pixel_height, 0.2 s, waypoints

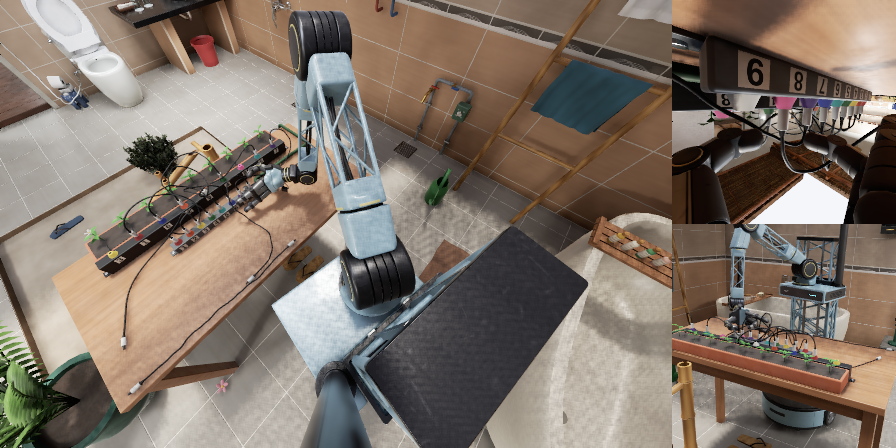R -384 746 627, -97 23 -1, 1 0 -100, 48, tips 0 -37 158, 30 123 158, 0 35 160, -30 124 157. Base. Camera 831, 0 87 49, 100 0 0

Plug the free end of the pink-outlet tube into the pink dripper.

R249178100500500500499t500500500i500502499m500500500r500500500 B500500500
